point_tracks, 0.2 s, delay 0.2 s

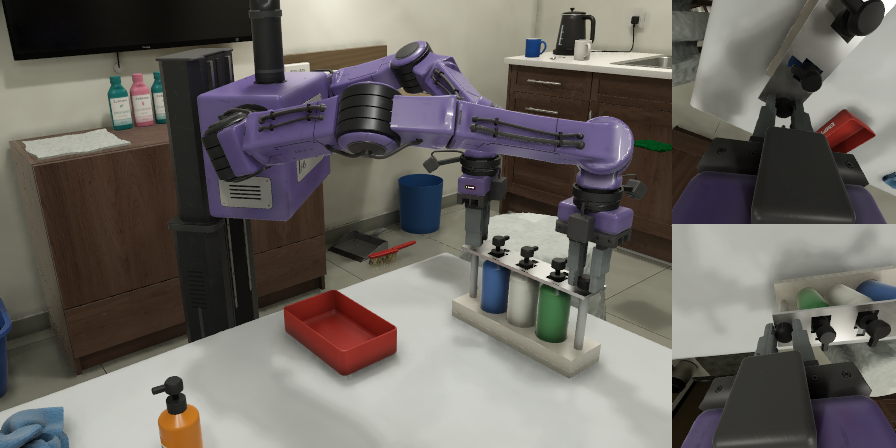R 389 86 952, 3 93 36, -63 -26 73, 25. L 259 22 1127, 4 93 35, -51 32 -80, 24. Base. Camera 594, -3 -93 -36
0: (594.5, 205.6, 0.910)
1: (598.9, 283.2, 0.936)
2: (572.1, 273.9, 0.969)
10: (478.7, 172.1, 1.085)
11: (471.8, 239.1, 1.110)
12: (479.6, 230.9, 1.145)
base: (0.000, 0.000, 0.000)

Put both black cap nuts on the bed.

0: (595.4, 205.1, 0.909)
1: (592.4, 277.3, 0.953)
2: (580.3, 278.6, 0.950)
10: (478.7, 171.9, 1.086)
11: (478.8, 236.5, 1.120)
12: (471.5, 233.1, 1.137)
